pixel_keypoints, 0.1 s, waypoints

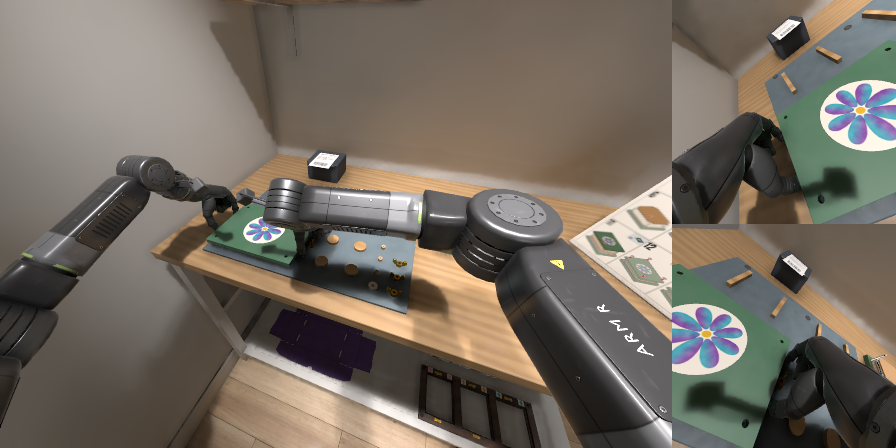R -70 43 573, -6 73 68, 33 -62 71, 39, tips 15 9 125, 15 84 126, 6 43 74, -10 40 66, -21 39 59. L -312 -13 638, 7 77 64, -33 62 -71, 39, tips 15 -10 124, 15 -84 125, 6 -44 75, -10 -40 66, -21 -39 60. Base. Head 0 30. Camera 434, 0 -76 -65

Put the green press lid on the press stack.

R466466504463533509472512499t500499500i500500500m500500500r500500499l500500500 L375437493385504489401483499t500500500i500501500m500500500r500500500l500500499 B500500500 E499500
